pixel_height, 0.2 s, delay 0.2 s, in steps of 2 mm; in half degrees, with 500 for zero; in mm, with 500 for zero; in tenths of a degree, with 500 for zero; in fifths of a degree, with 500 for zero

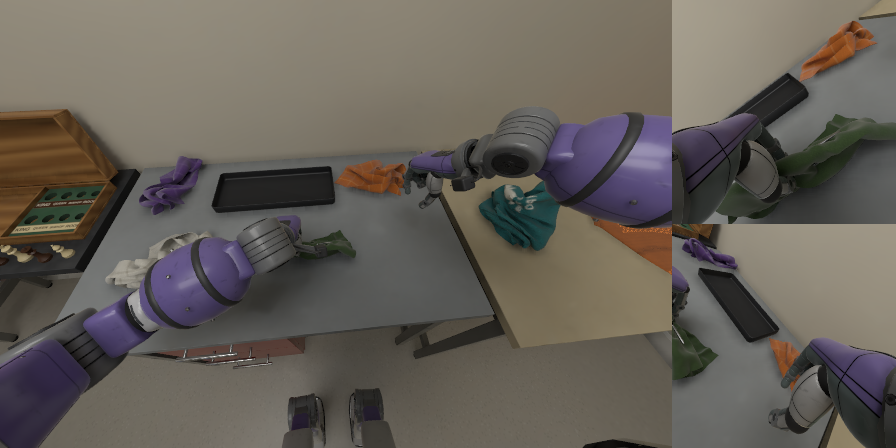R 180 379 343, 0 100 0, -50 0 87, 19, tips 15 23 124, 15 71 125, 6 44 75, -10 40 66. L -99 495 276, 0 100 0, 9 0 -100, 2, tips 15 -34 124, 21 -52 125, 4 -49 124, -13 -48 122. Base. Head -5 55. Camera 1342, 0 82 57, 100 0 0

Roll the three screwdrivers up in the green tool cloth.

R415195481500500500501t500500500i500500500m500500500r500500499 L298263414500500500499t501491497i500506498m500501499r500500500
